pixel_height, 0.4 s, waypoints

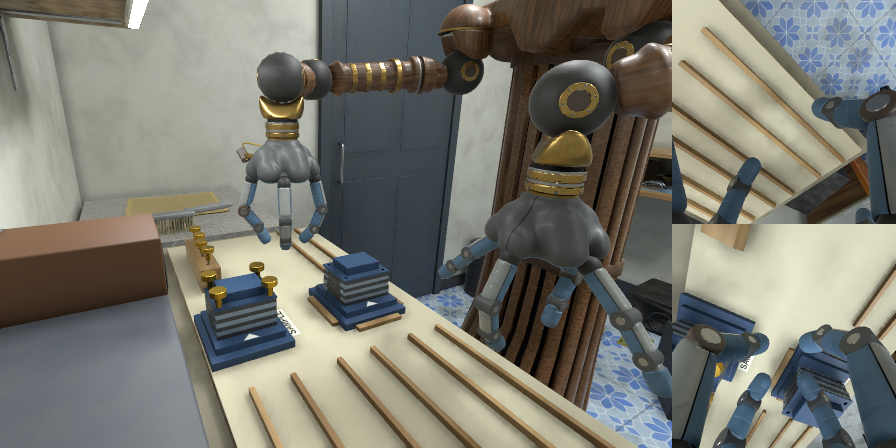R -94 244 690, 0 100 -2, 99 0 15, 52, tips 0 -36 179, 36 0 179, 0 36 179, -36 0 179. L 255 276 435, 0 100 0, 87 0 49, 88, tips 0 54 179, 146 0 158, 0 -54 179, -146 0 157. Camera 391, 1 31 95, 100 -2 0

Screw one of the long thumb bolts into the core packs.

R231228147499532500489t500504500i493500499m500494500r505500500 L525325115500500500499t500501500i501500500m500500500r500500501
